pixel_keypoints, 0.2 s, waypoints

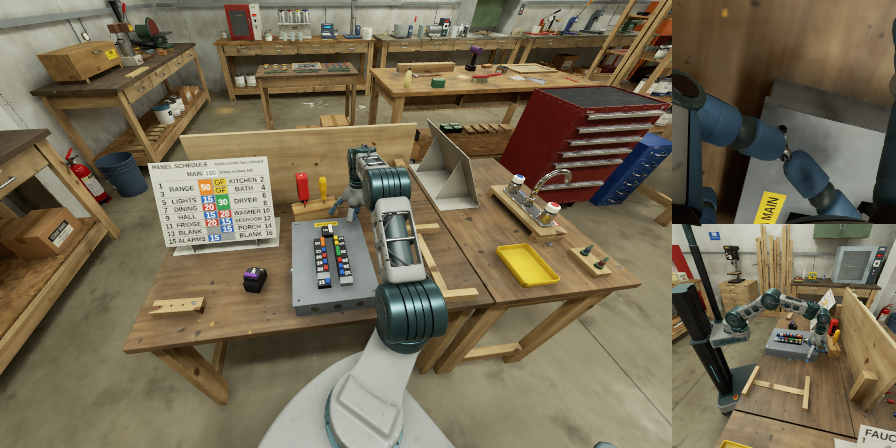R 76 -24 1013, 0 73 68, -37 63 -68, 6, tips 0 -12 127, 103 0 153, 0 13 127, -103 0 154. Base. Head -38 43. Camera 753, 0 -73 -68

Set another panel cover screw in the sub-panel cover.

R520456506518491502517494510t500501499i500500500m500498498r500500500 B500500500 E501500
